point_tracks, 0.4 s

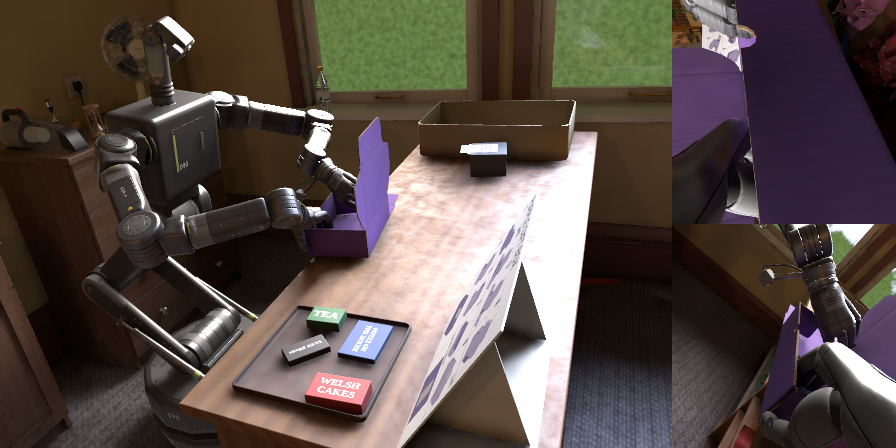R -62 47 1377, 18 76 62, 30 -64 70, 25, tips 22 28 123, 19 66 123, 4 69 123, -12 76 121, -28 78 110. L 93 -42 1509, 84 48 26, -9 -35 93, 0, tips 13 -40 124, 21 -53 126, 3 -52 124, -12 -51 120, -27 -49 109. Base. Camera 1446, -12 -89 -43
0: (299.9, 204.2, 1.302)
1: (307.4, 247.3, 1.361)
2: (313.2, 235.6, 1.392)
3: (0.022, 0.028, 0.123)
4: (0.019, 0.066, 0.123)
5: (0.004, 0.069, 0.123)
6: (-0.012, 0.076, 0.121)
7: (-0.028, 0.078, 0.110)
10: (332.1, 186.6, 1.478)
11: (367.9, 206.8, 1.518)
12: (369.0, 209.1, 1.500)
13: (0.013, -0.040, 0.124)
14: (0.021, -0.053, 0.126)
15: (0.003, -0.052, 0.124)
16: (-0.012, -0.051, 0.120)
17: (-0.027, -0.049, 0.109)
base: (0.000, 0.000, 0.000)

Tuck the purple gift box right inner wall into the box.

0: (304.9, 197.9, 1.327)
1: (309.4, 243.8, 1.366)
2: (312.9, 239.3, 1.387)
3: (0.015, 0.060, 0.110)
4: (0.021, 0.048, 0.119)
5: (0.004, 0.061, 0.122)
6: (-0.012, 0.070, 0.121)
7: (-0.027, 0.067, 0.109)
10: (330.1, 187.0, 1.476)
11: (366.0, 207.7, 1.515)
12: (366.9, 210.0, 1.496)
13: (0.017, -0.075, 0.105)
14: (0.019, -0.029, 0.115)
15: (0.004, -0.044, 0.120)
16: (-0.012, -0.049, 0.119)
17: (-0.028, -0.049, 0.109)
